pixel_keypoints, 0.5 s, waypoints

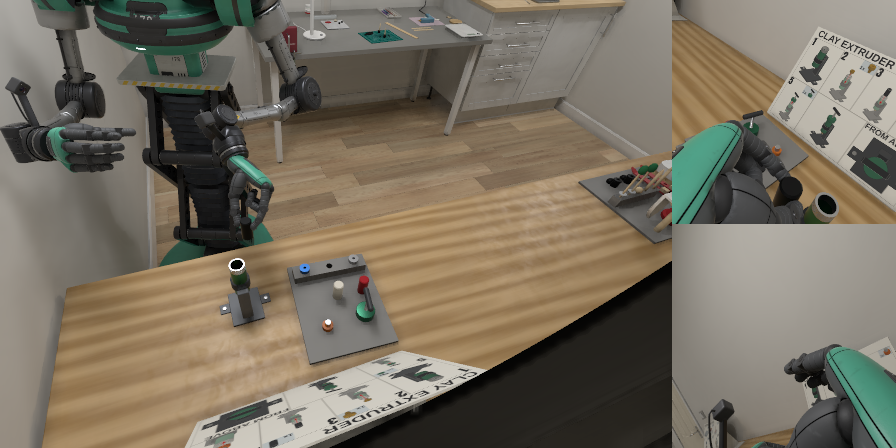R -389 -160 645, 95 -12 28, 30 34 -89, 96, tips 15 -12 123, 21 106 124, 4 106 125, -13 107 122, -28 104 102. L -183 -4 721, -19 98 -5, -98 -19 8, 8, tips 15 -32 124, 15 -65 125, 7 -45 63, -10 -43 56, -22 -41 51. Camera 737, 7 -68 -73

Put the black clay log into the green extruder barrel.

R209373500 L415425468398512467408515468t501487496i502513496m500500500r500500500l501501501
